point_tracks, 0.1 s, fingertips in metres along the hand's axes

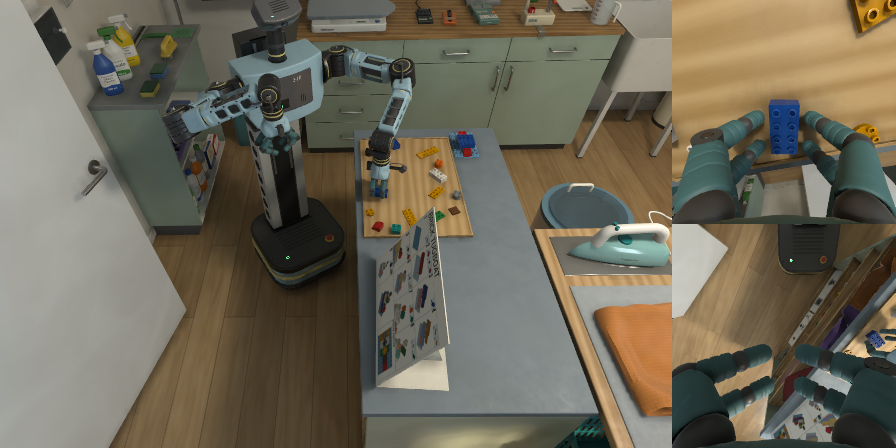R -179 -228 1405, 3 66 75, 86 -39 32, 19, tips 19 -18 109, 19 17 109, -19 17 109, -19 -17 109. L 159 -128 1639, 3 66 75, -24 73 -64, 40, tips 18 28 131, 19 -28 131, -19 -29 131, -19 29 131. Base. Camera 2037, -3 -66 -75
0: (273.1, 118.8, 1.315)
1: (272.6, 152.7, 1.399)
2: (283.7, 148.5, 1.411)
3 thumb: (0.019, -0.018, 0.109)
4 index: (0.019, 0.017, 0.109)
5 middle: (-0.019, 0.017, 0.109)
6 ring: (-0.019, -0.017, 0.109)
10: (379.8, 163.4, 1.549)
11: (376.7, 193.9, 1.620)
12: (379.6, 182.7, 1.658)
13 thumb: (0.018, 0.028, 0.131)
14 index: (0.019, -0.028, 0.131)
15 middle: (-0.019, -0.029, 0.131)
16 ring: (-0.019, 0.029, 0.131)
base: (0.000, 0.000, 0.000)

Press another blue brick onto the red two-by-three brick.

0: (273.0, 118.7, 1.315)
1: (272.5, 152.7, 1.399)
2: (283.7, 148.4, 1.411)
6 ring: (-0.019, -0.018, 0.109)
10: (379.7, 164.2, 1.552)
11: (376.6, 194.6, 1.623)
12: (379.5, 183.4, 1.662)
13 thumb: (0.019, 0.029, 0.131)
15 middle: (-0.019, -0.029, 0.132)
